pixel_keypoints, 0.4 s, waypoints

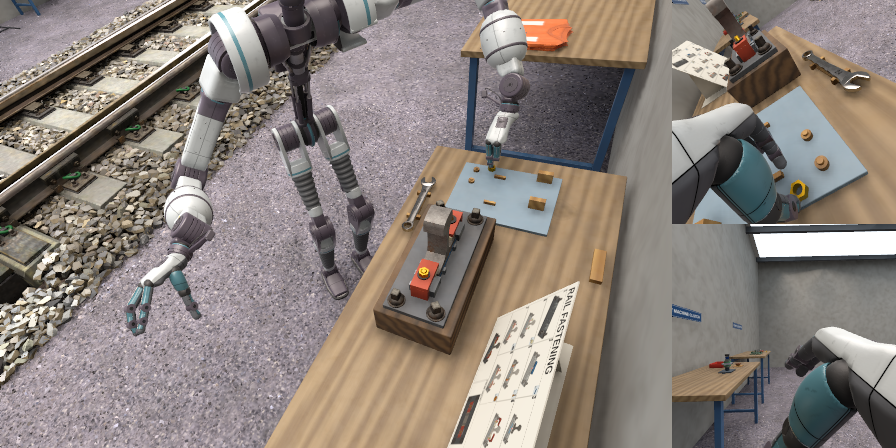R -411 236 1050, 25 96 -14, -70 8 -71, 119, tips 21 -14 152, 30 130 154, 6 130 155. L 574 -241 1559, 17 68 71, 46 -69 56, 22, tips 21 -28 153, 22 -88 155, 9 -54 93. Base. Camera 1112, -17 -68 -71

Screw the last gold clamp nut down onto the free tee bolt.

R324570500t500500500i500500500m500500500 L657371518656404519653417515t500500500i499500500m500500500
